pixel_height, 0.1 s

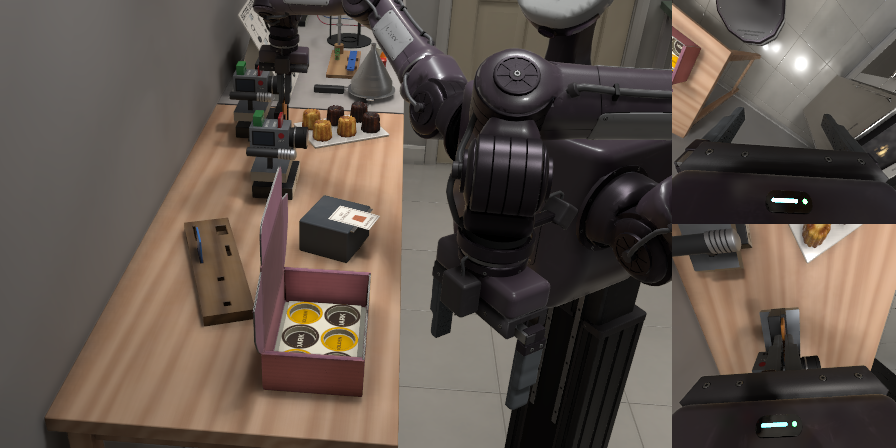R -106 701 1712, 0 100 2, 100 1 -7, 3. L 154 518 593, 0 100 0, 50 0 -87, 110. Base. Camera 886, 1 52 85, 100 -2 0

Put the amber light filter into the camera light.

R283099179500500500497 L476357369500500500500 B500500500
